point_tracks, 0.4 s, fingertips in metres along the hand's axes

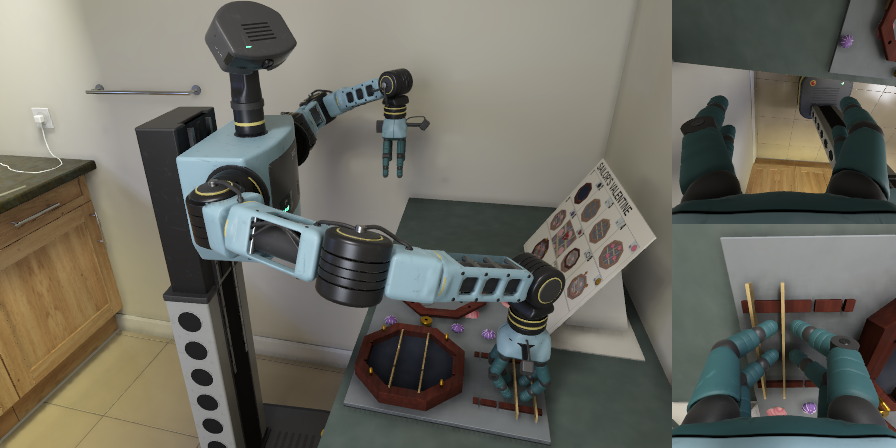R 316 284 832, 4 90 44, -96 -9 27, 11, tips 19 -14 131, 19 14 131, -19 14 131, -19 -14 131. L 162 -165 1312, 4 90 44, -18 44 -88, 112, tips 19 66 131, 19 -66 131, -19 -66 131, -19 66 131. Base. Camera 662, -4 -90 -44
0: (524.0, 330.1, 0.779)
1: (524.3, 385.9, 0.828)
2: (505.3, 382.7, 0.836)
3 thumb: (0.019, -0.014, 0.131)
4 index: (0.019, 0.014, 0.131)
5 middle: (-0.019, 0.014, 0.131)
6 ring: (-0.019, -0.014, 0.131)
10: (394.0, 120.7, 1.259)
11: (391.6, 171.9, 1.254)
12: (395.0, 156.0, 1.370)
13 thumb: (0.019, 0.066, 0.131)
14 index: (0.019, -0.066, 0.131)
15 middle: (-0.019, -0.066, 0.131)
16 ring: (-0.019, 0.066, 0.131)
base: (0.000, 0.000, 0.000)

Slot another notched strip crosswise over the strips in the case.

0: (524.8, 330.6, 0.778)
1: (521.5, 385.8, 0.829)
2: (509.5, 383.8, 0.834)
3 thumb: (0.019, -0.007, 0.131)
4 index: (0.019, 0.007, 0.131)
5 middle: (-0.019, 0.008, 0.131)
6 ring: (-0.019, -0.006, 0.131)
10: (393.9, 120.7, 1.259)
11: (391.6, 171.9, 1.254)
12: (394.9, 156.0, 1.370)
